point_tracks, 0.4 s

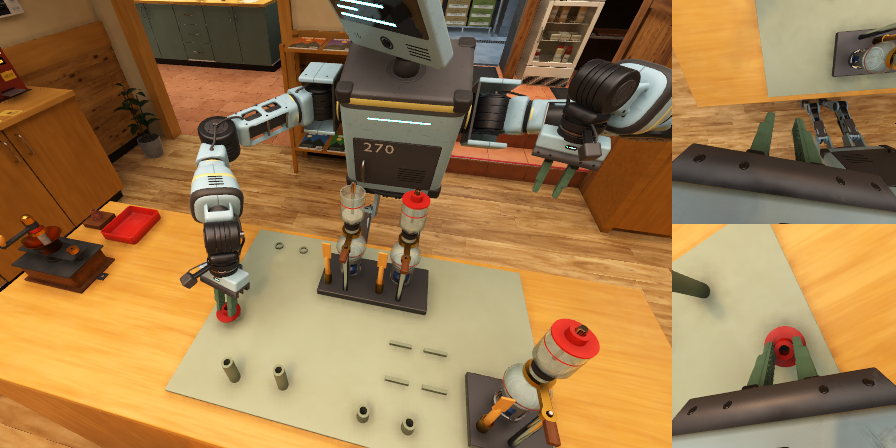R -271 208 804, -12 87 48, -88 -32 35, 25. L 441 -75 676, 1 73 68, -85 -35 38, 26. Base. Camera 750, -1 -73 -68
0: (223.0, 268.1, 0.745)
1: (232.5, 310.6, 0.796)
2: (218.6, 303.2, 0.811)
10: (574.8, 134.4, 0.595)
11: (534.2, 183.9, 0.685)
12: (558.7, 190.6, 0.667)
base: (0.000, 0.000, 0.000)

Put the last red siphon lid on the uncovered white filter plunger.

0: (226.0, 238.1, 0.697)
1: (232.8, 283.5, 0.751)
2: (225.8, 280.6, 0.758)
10: (574.8, 134.2, 0.594)
11: (534.1, 183.7, 0.685)
12: (558.7, 190.5, 0.667)
